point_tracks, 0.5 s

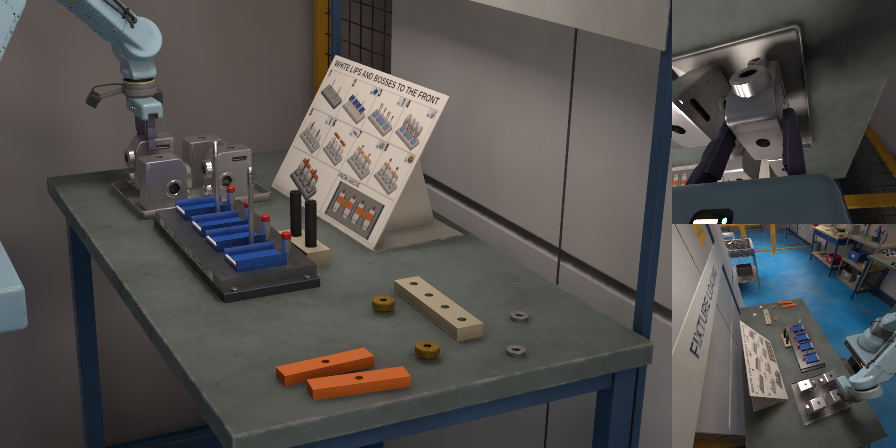R -391 -175 2259, 0 94 34, -46 -30 83, 51. Base. Camera 707, 0 -94 -33
0: (137.7, 77.8, 2.219)
1: (146.8, 140.6, 2.230)
2: (135.6, 132.3, 2.289)
base: (0.000, 0.000, 0.000)

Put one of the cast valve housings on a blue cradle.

0: (135.9, 27.4, 2.145)
1: (144.3, 92.1, 2.160)
2: (134.7, 85.8, 2.211)
